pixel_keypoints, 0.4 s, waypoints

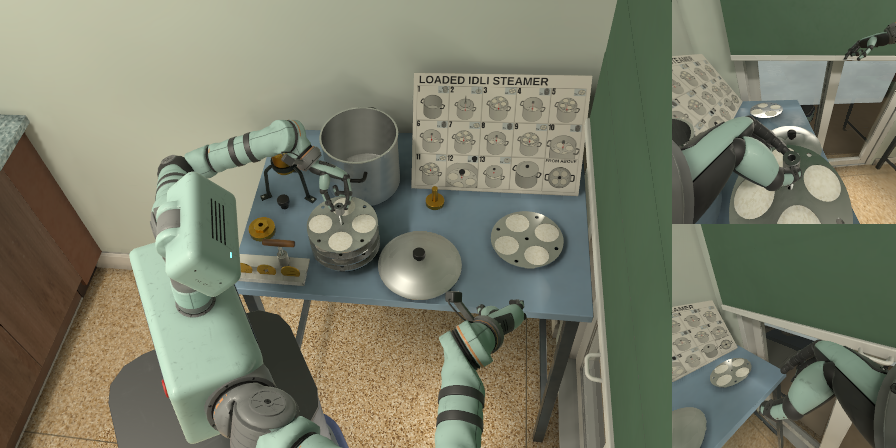R 301 152 1303, -1 -12 99, 99 -17 -1, 29, tips 13 11 105, 13 68 106, 5 37 62. L 8 -41 1622, 15 98 12, -99 14 3, 8, tips 13 -24 104, 13 -53 105, 5 -37 56. Base. Camera 1412, -12 -61 -78

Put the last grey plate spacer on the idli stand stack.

R676645500648624500671617500t500500500i500500500m500500500 L496403509499480508507479509t500495499i501505499m500500500 B500500500
